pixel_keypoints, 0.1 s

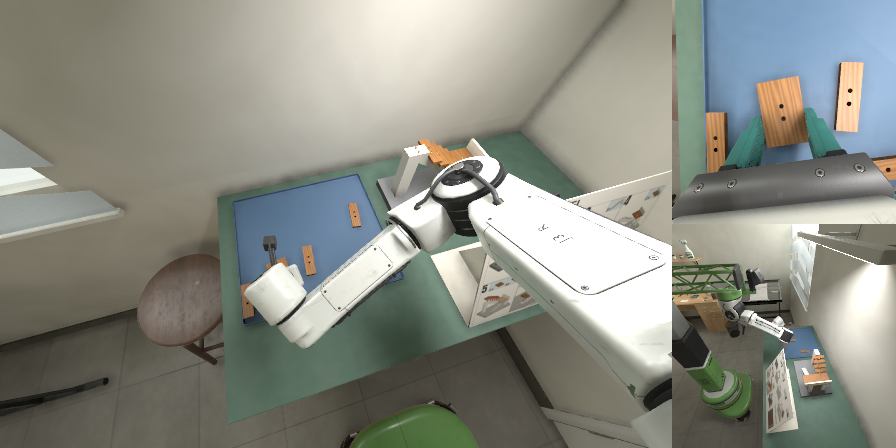R -140 141 598, -18 14 97, 90 -38 22, 53. Base. Head -17 60. Camera 611, 0 -50 -87

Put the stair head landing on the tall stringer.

R441579448432581459457564457
